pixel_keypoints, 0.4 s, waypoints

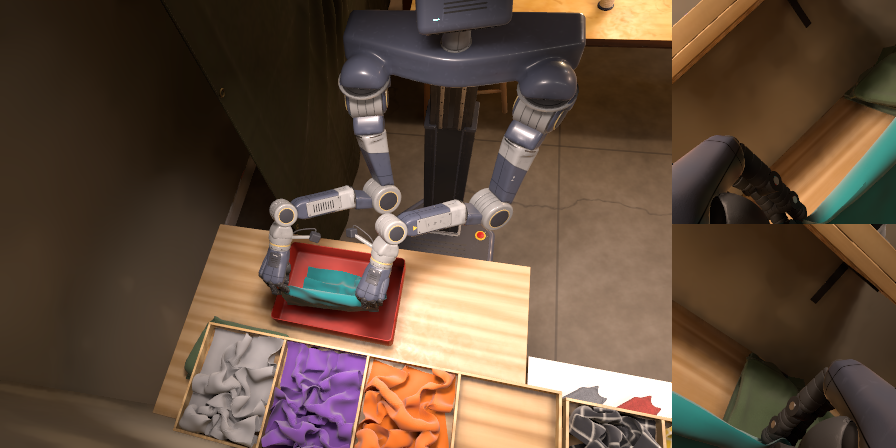R -151 190 1311, 9 65 75, -34 73 -59, 0, tips 14 38 124, 24 47 125, 6 49 125, -10 43 56, -22 42 51. L 85 218 1253, 5 64 77, 47 -70 55, 0, tips 17 -36 124, 24 -47 125, 6 -45 124, -10 -43 56, -22 -42 51. Base. Camera 1436, -16 -44 -88

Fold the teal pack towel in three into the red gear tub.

R440585511449612512446621513t507542474i491479488m498481486r500500500l500500500 L527607512531632515526644512t504459476i492520489m497518487r500500500l500500500 B500500500
